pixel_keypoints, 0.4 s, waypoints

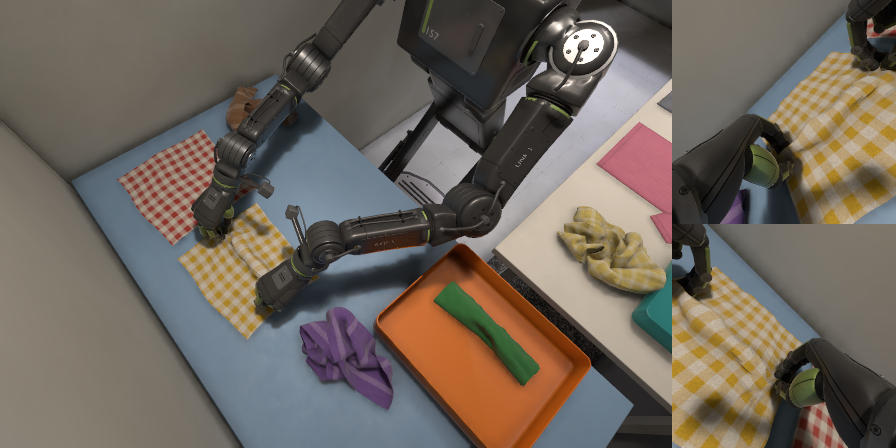R -276 19 896, -7 49 87, -63 65 -42, 0, tips 16 41 123, 23 55 125, 6 54 124, -10 43 56, -22 42 51. L -135 158 833, -9 48 87, 86 -41 31, 10, tips 16 -38 121, 23 -63 124, 6 -63 123, -10 -40 58, -21 -40 53. Base. Camera 830, 5 -46 -88

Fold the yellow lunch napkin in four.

R376472503390506503383514503t501511496i500495498m499494497r499500500l500500500 L439574504445600501436606504t500494498i500506499m499506499r500499498l500499499
